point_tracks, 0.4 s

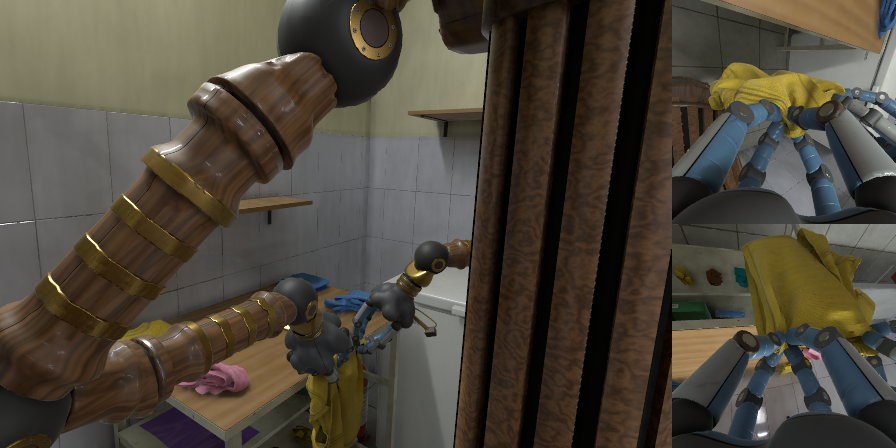R 65 303 999, -58 79 20, -78 -47 -41, 2, tips 0 -9 179, 15 1 180, 0 12 179, -15 0 179. L -14 317 882, 21 65 73, -35 -65 68, 2, tips 0 13 177, 14 1 178, -1 -9 178, -15 1 179. Base. Camera 592, 3 -98 -17
0: (389.3, 307.1, 0.975)
1: (363.8, 343.8, 1.004)
2: (357.4, 340.9, 0.995)
3: (0.000, -0.009, 0.179)
4: (0.015, 0.001, 0.180)
5: (0.000, 0.012, 0.179)
6: (-0.015, 0.000, 0.179)
10: (316.0, 341.3, 0.795)
11: (327.2, 360.1, 0.890)
12: (330.5, 369.0, 0.874)
13: (0.000, 0.013, 0.177)
14: (0.014, 0.001, 0.178)
15: (-0.001, -0.009, 0.178)
16: (-0.015, 0.001, 0.179)
base: (0.000, 0.000, 0.000)

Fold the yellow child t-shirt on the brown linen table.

0: (389.5, 307.1, 0.975)
1: (363.7, 343.7, 1.003)
2: (357.7, 340.9, 0.995)
3: (0.000, 0.017, 0.161)
4: (-0.021, 0.000, 0.153)
5: (0.000, -0.022, 0.153)
6: (0.020, 0.000, 0.154)
10: (316.2, 341.2, 0.794)
11: (327.5, 360.5, 0.889)
12: (330.5, 368.5, 0.875)
13: (0.000, -0.008, 0.163)
14: (-0.018, 0.000, 0.153)
15: (0.000, 0.025, 0.151)
16: (0.018, 0.000, 0.153)
base: (0.047, -0.113, 0.080)
